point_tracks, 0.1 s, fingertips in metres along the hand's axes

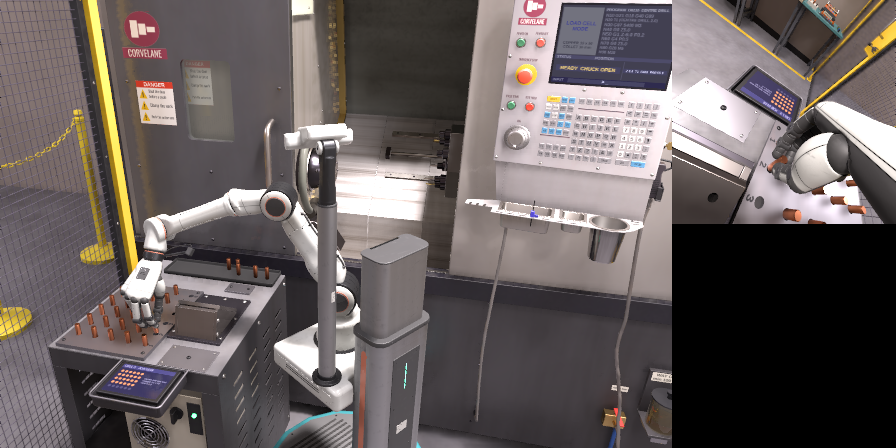R -581 307 1663, 1 88 47, -30 45 -84, 4, tips 22 55 176, 34 80 177, 8 81 177, -14 61 79, -31 59 72. Base. Camera 1863, 1 -92 -40
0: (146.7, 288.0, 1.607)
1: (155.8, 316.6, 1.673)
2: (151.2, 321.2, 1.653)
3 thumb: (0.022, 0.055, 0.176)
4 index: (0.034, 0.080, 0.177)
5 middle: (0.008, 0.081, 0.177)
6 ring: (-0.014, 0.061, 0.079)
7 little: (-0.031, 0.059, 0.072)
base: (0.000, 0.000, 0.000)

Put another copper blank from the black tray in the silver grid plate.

0: (146.5, 289.2, 1.610)
1: (155.2, 318.1, 1.675)
2: (151.5, 321.9, 1.658)
3 thumb: (0.023, 0.068, 0.172)
4 index: (0.033, 0.074, 0.175)
5 middle: (0.008, 0.076, 0.175)
6 ring: (-0.014, 0.062, 0.079)
